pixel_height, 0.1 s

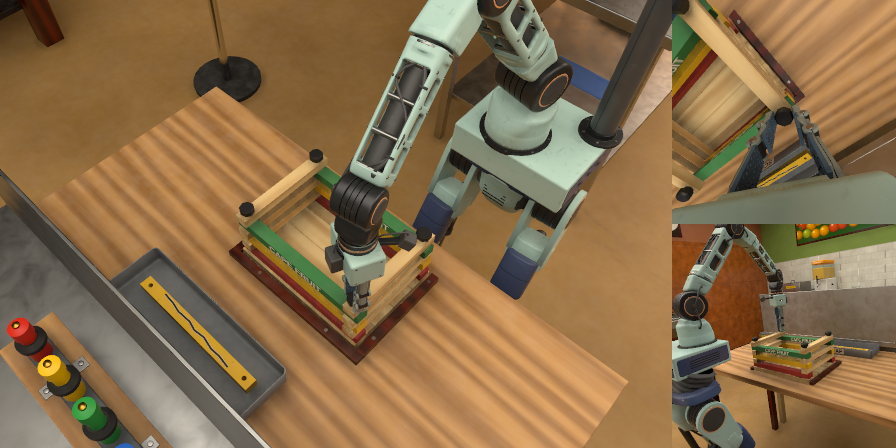R 27 973 536, 0 100 0, 35 0 -94, 30. Base. Camera 1154, -1 81 58, 100 1 0

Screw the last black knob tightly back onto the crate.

R354294181500500500511 B500500500
